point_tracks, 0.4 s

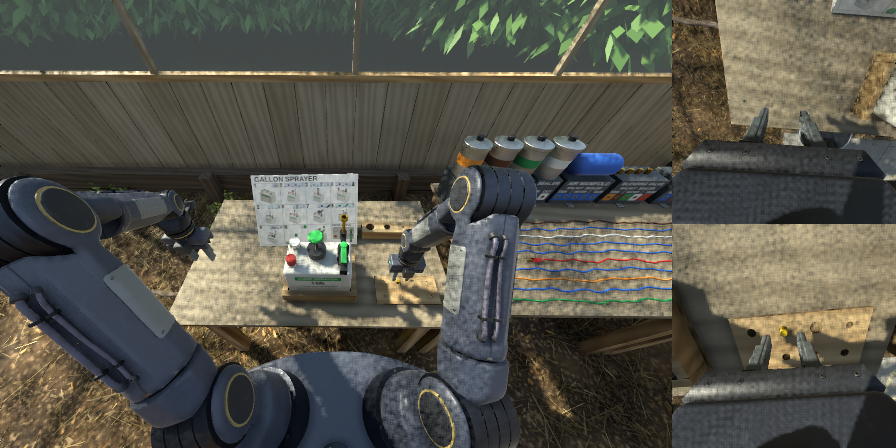R 235 195 821, 0 66 75, 100 1 -1, 36. L -420 102 710, 0 65 76, 100 0 0, 44. Base. Head 0 49. Camera 798, 0 -66 -75
0: (407.0, 258.5, 0.730)
1: (391.5, 276.1, 0.821)
2: (406.9, 276.3, 0.820)
10: (183.0, 231.6, 0.620)
11: (212.6, 255.3, 0.710)
12: (192.5, 255.3, 0.710)
base: (0.000, 0.000, 0.000)
head: (0.000, 0.851)

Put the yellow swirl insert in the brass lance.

0: (404.6, 262.3, 0.750)
1: (389.7, 279.0, 0.841)
2: (404.8, 279.1, 0.840)
10: (183.1, 231.6, 0.620)
11: (212.7, 255.2, 0.711)
12: (192.6, 255.3, 0.711)
